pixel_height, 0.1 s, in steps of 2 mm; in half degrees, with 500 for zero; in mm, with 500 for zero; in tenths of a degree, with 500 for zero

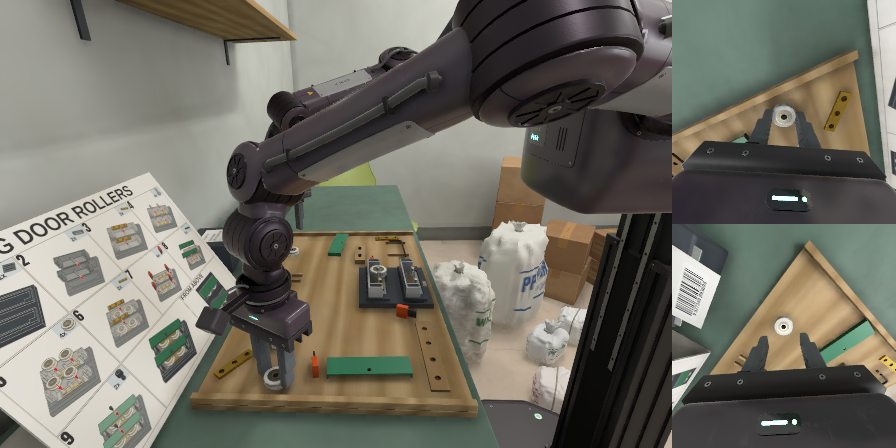R -126 319 803, 0 100 0, 75 0 67, 45. L -100 372 384, 0 100 0, -83 0 55, 34. Base. Camera 1221, -1 36 93, 100 4 0

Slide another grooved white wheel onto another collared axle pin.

L274365429500500500466
